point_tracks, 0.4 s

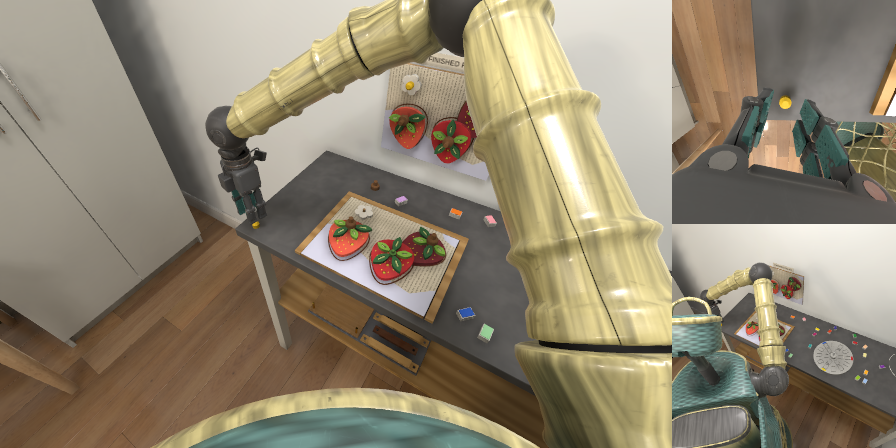R -220 -37 802, 1 69 72, 68 52 -51, 38. Base. Head -8 46. Camera 612, 0 -70 -72
0: (239.7, 171.1, 0.715)
1: (244.3, 203.4, 0.817)
2: (256.4, 214.6, 0.787)
base: (0.000, 0.000, 0.000)
head: (-0.138, 0.802)

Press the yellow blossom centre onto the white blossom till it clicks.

0: (242.4, 180.0, 0.732)
1: (246.6, 210.5, 0.833)
2: (258.5, 221.7, 0.803)
